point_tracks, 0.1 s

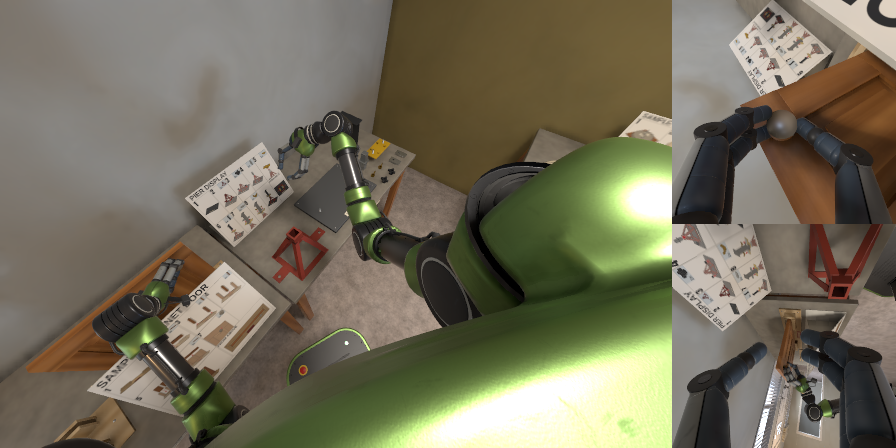R -170 -184 798, -55 67 50, 73 68 -10, 36, tips 0 -27 146, 12 26 146, -12 26 147. L -491 137 708, -11 -52 85, -34 82 46, 22, tips 0 20 145, 12 -21 147, -12 -18 147. Base. Camera 960, 0 -52 -86
0: (302.7, 140.5, 0.738)
1: (280.2, 164.5, 0.801)
2: (291.7, 175.1, 0.796)
3: (0.000, -0.027, 0.146)
4: (0.012, 0.026, 0.146)
5: (-0.012, 0.026, 0.147)
10: (153.1, 298.8, 0.606)
11: (174.9, 272.4, 0.717)
12: (175.1, 262.4, 0.698)
13: (0.000, 0.020, 0.145)
14: (0.012, -0.021, 0.147)
15: (-0.012, -0.018, 0.147)
base: (0.000, 0.000, 0.000)

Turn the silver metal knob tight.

0: (302.7, 140.5, 0.738)
1: (280.3, 164.6, 0.801)
2: (291.7, 175.1, 0.796)
10: (155.2, 289.9, 0.597)
11: (173.7, 270.8, 0.710)
12: (176.8, 263.4, 0.705)
13: (0.000, 0.012, 0.143)
14: (0.012, -0.014, 0.145)
15: (-0.012, -0.014, 0.145)
